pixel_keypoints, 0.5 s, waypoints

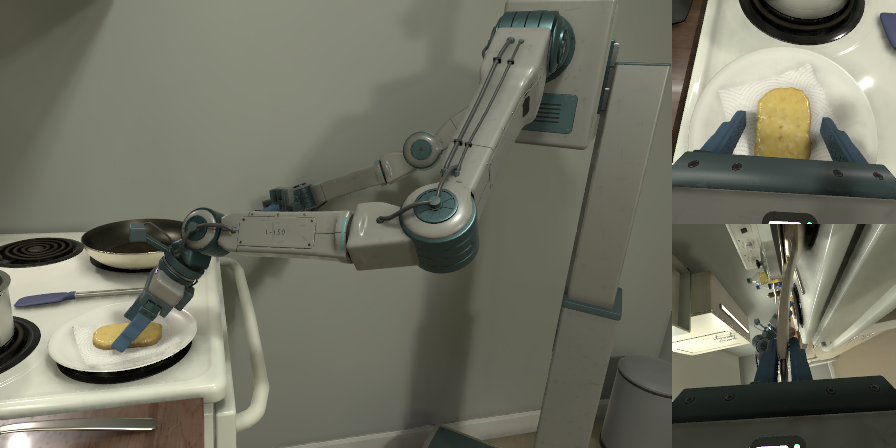R -185 -12 1241, -44 31 -84, 7 95 31, 12. L -339 168 796, -67 74 9, -21 -29 93, 88. Camera 1363, 5 -95 -29

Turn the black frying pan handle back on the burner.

R452472500426470494430511504 L364485553321541557312583540
